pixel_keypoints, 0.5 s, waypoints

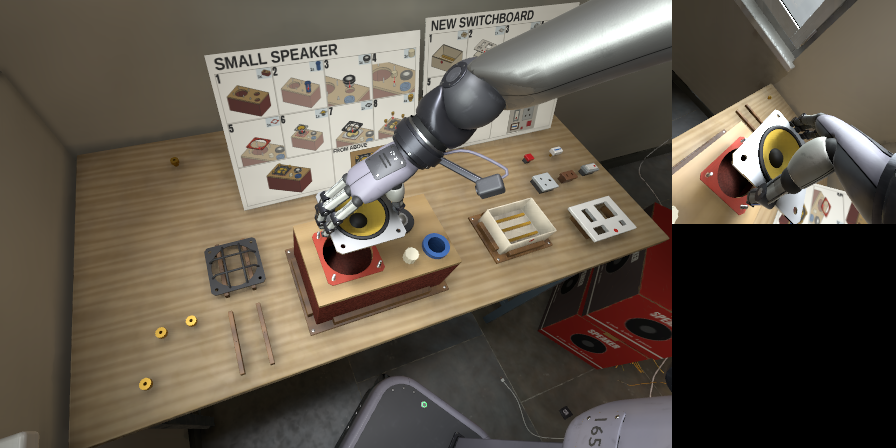R 38 -6 468, -11 53 84, -93 26 -28, 81, tips 13 -11 102, 18 96 99, 4 96 101, -11 95 99. Base. Camera 630, 9 -52 -85

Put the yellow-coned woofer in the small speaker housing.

R541400502554477500492504503t499525503i500487504m500493502r500493502 B501500500
